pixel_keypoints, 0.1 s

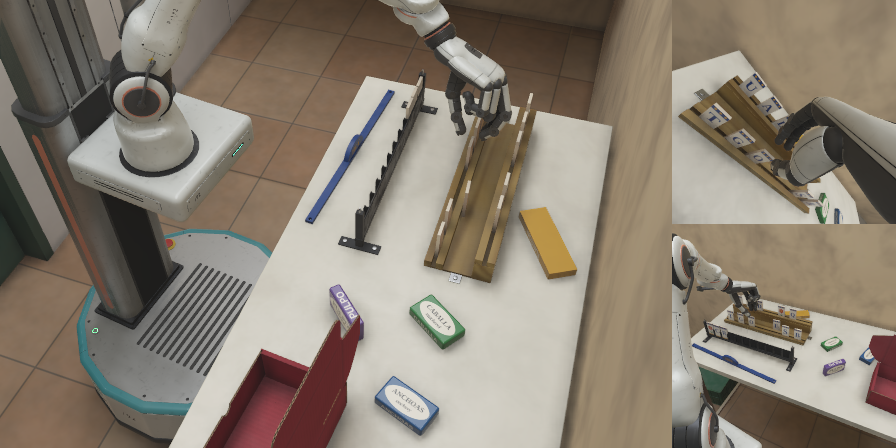R 286 -200 1497, -1 88 48, 94 17 -29, 28, tips 21 42 177, 34 91 178, 9 91 178, -14 57 93, -31 56 84. Base. Camera 1118, -2 -66 -75

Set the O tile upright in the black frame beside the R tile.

R641276505624358505647362505t500500500r500500500l501500500 B500500500
